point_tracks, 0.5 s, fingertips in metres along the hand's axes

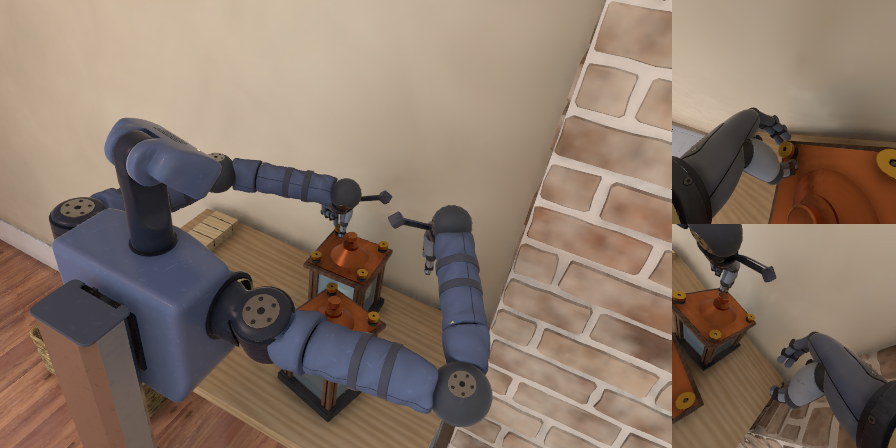R 205 80 1222, -6 76 65, 19 -63 75, 37, tips 15 21 125, 23 72 125, 6 73 125, -10 40 66, -21 39 59. L 12 9 1504, -8 76 65, 12 65 -75, 32, tips 15 -23 124, 24 -70 125, 6 -70 125, -10 -40 66, -22 -39 60. Base. Camera 1994, 7 -79 -61
0: (437.9, 217.9, 1.144)
1: (427.2, 268.5, 1.201)
2: (428.8, 250.9, 1.244)
3 thumb: (0.015, 0.021, 0.125)
4 index: (0.023, 0.072, 0.125)
5 middle: (0.006, 0.073, 0.125)
6 ring: (-0.010, 0.040, 0.066)
7 little: (-0.021, 0.039, 0.059)
10: (343.1, 191.2, 1.427)
11: (340.5, 232.8, 1.485)
12: (338.1, 220.2, 1.524)
13 thumb: (0.015, -0.023, 0.124)
14 index: (0.024, -0.070, 0.125)
15 middle: (0.006, -0.070, 0.125)
16 ring: (-0.010, -0.040, 0.066)
17 little: (-0.022, -0.039, 0.060)
base: (0.000, 0.000, 0.000)

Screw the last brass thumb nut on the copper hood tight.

0: (438.1, 218.1, 1.144)
1: (427.4, 268.6, 1.201)
2: (429.0, 251.1, 1.244)
3 thumb: (0.015, 0.020, 0.125)
4 index: (0.023, 0.073, 0.125)
10: (342.5, 191.3, 1.427)
11: (338.4, 231.2, 1.490)
12: (340.3, 222.1, 1.519)
13 thumb: (0.015, -0.031, 0.124)
14 index: (0.024, -0.063, 0.125)
15 middle: (0.006, -0.068, 0.125)
17 little: (-0.021, -0.039, 0.060)
